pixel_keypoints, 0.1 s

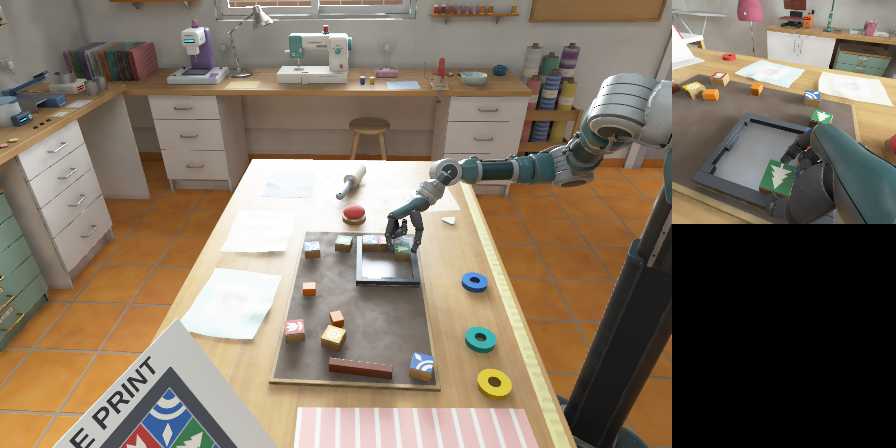R 169 60 1130, -3 100 -1, -100 -3 6, 25, tips 16 19 124, 15 74 125, 7 45 63, -10 42 56, -22 41 51. Base. Camera 702, -2 -84 -54

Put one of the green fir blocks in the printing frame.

R566463500576534500555533500t499495500i500502500m500500500r500500500l500500500 B500500500
